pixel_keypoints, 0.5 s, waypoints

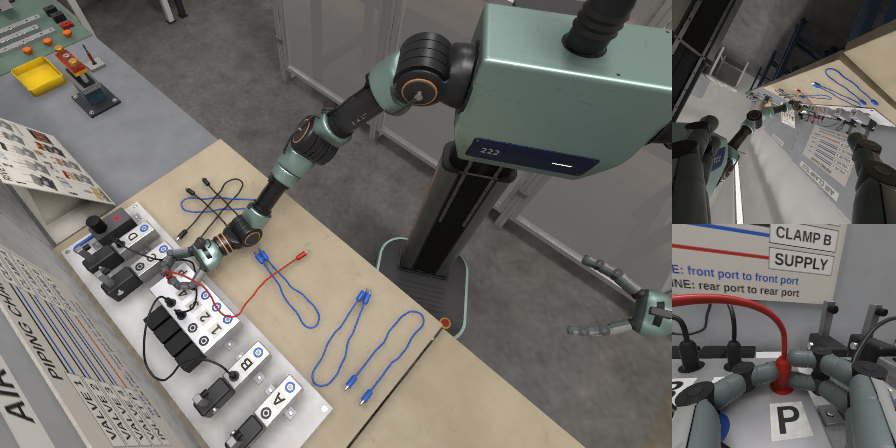R -433 141 935, -79 53 -31, -61 -74 28, 6, tips 0 -13 129, 12 10 131, -12 10 131. L 514 149 759, -84 -20 50, -31 94 -14, 126, tips 0 75 145, 12 -74 147, -12 -74 147. Base. Camera 1780, 2 -51 -86

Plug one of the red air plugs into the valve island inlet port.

R377545522339588525335579523t500518488i500483490m500483490 L817633499736656500751555500 B500500500
